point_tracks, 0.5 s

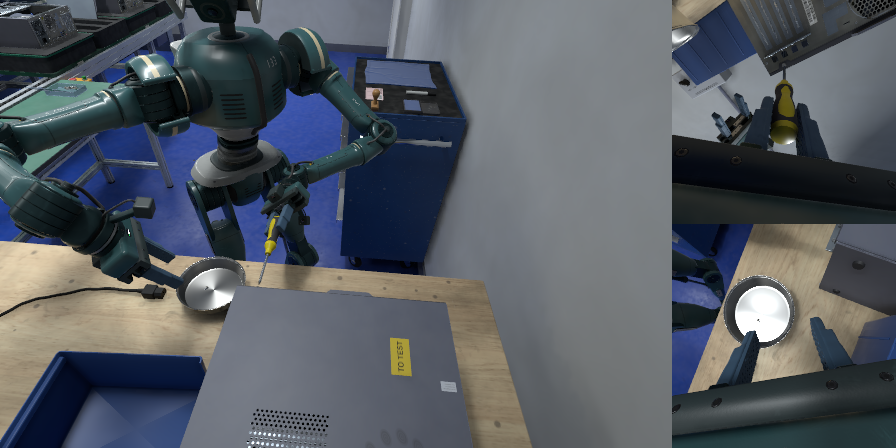R -296 80 627, 41 47 78, 50 60 -63, 57. L -130 11 755, -12 62 -78, 79 -41 -45, 24. Camera 1576, 4 -74 -68
0: (107.9, 238.0, 0.534)
1: (165.0, 253.5, 0.651)
2: (173.9, 282.6, 0.603)
10: (287.0, 196.9, 0.848)
11: (281.9, 223.8, 0.745)
12: (267.3, 232.2, 0.765)

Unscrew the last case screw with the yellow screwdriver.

0: (107.8, 237.8, 0.533)
1: (165.0, 253.4, 0.651)
2: (173.9, 282.4, 0.603)
10: (287.7, 193.6, 0.842)
11: (272.2, 224.2, 0.748)
12: (275.4, 231.0, 0.761)
